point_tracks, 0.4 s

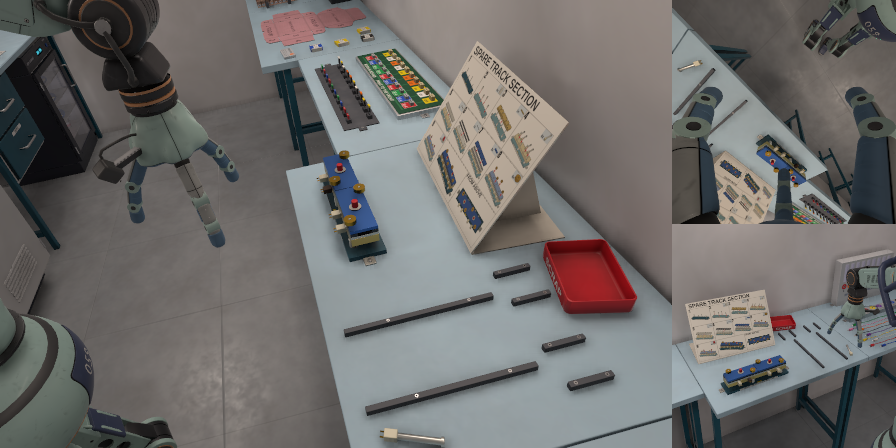R -192 -24 642, 13 76 63, -53 -49 70, 142, tips 0 -82 147, 71 41 147, -71 41 147. Base. Camera 677, -13 -76 -63
0: (162.2, 126.8, 0.566)
1: (215.3, 235.4, 0.586)
2: (176.6, 180.3, 0.698)
3: (0.000, -0.082, 0.147)
4: (0.071, 0.041, 0.147)
5: (-0.071, 0.041, 0.147)
base: (0.000, 0.000, 0.000)

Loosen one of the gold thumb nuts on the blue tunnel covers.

0: (164.2, 127.2, 0.567)
1: (216.9, 235.7, 0.587)
2: (178.0, 180.7, 0.699)
base: (0.097, -0.012, -0.100)
